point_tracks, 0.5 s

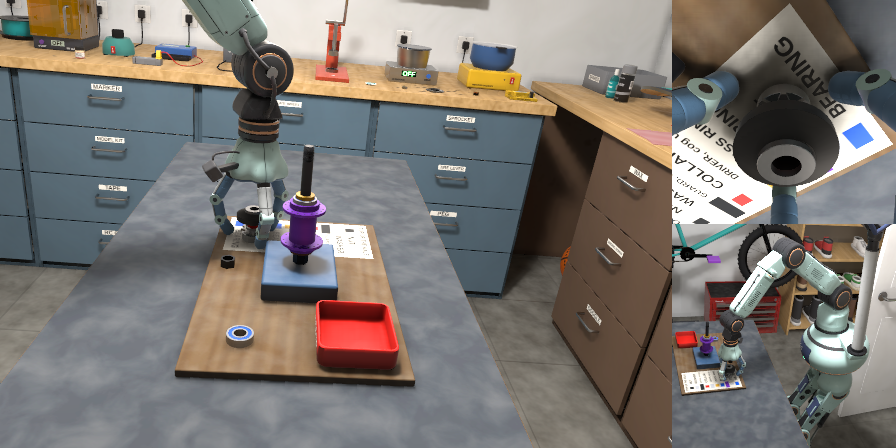R -130 9 917, -10 91 39, -39 -40 83, 62, tips 0 -39 146, 33 19 146, -34 20 146. Base. Camera 1271, 9 -91 -40
0: (256.3, 155.4, 0.870)
1: (259.9, 239.5, 0.883)
2: (245.5, 218.2, 0.951)
3: (0.000, -0.039, 0.146)
4: (0.033, 0.019, 0.146)
5: (-0.034, 0.020, 0.146)
base: (0.000, 0.000, 0.000)

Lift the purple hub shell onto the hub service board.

0: (258.4, 107.1, 0.841)
1: (263.1, 194.7, 0.855)
2: (246.4, 176.2, 0.922)
4: (0.034, 0.020, 0.146)
